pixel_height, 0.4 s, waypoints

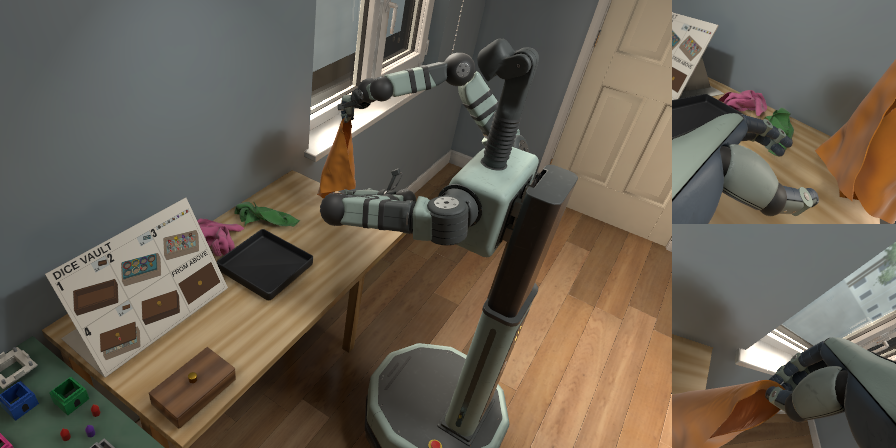R 96 834 1618, -6 99 15, -33 -17 93, 0, tips 13 36 103, 17 48 105, 3 46 105, -11 43 102. L 143 1029 1483, -27 46 85, 95 1 30, 48, tips 12 -9 105, 20 -70 105, 5 -70 105, -9 -34 56. Base. Camera 1194, 5 62 79, 100 -8 0

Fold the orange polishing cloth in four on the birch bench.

R345118360t501511495i500490496m501497498r500501500 L355188148503488501499t500500500r500500500 B500500500
